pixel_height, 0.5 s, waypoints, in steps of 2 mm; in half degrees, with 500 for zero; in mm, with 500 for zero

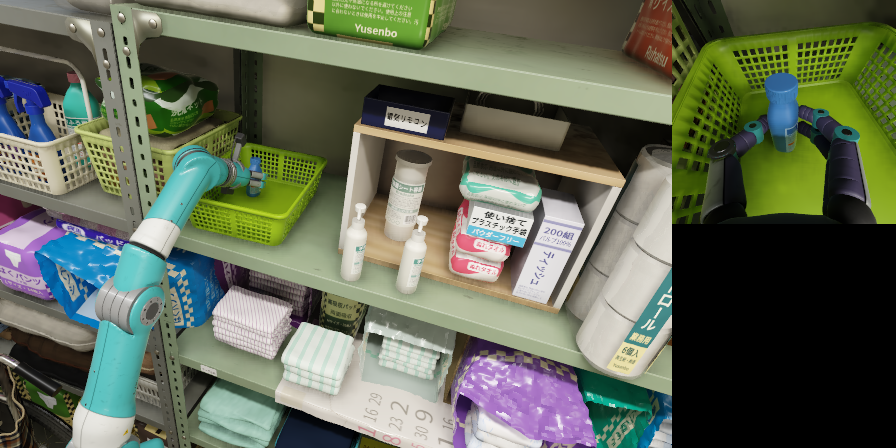R -153 452 917, 32 44 84, 93 0 -36, 24, tips 0 -20 122, 10 19 123, -10 19 123. Camera 1890, 5 52 85, 99 -10 0

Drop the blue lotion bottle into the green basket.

R252176720500500500527t500486500i500514500m500514500
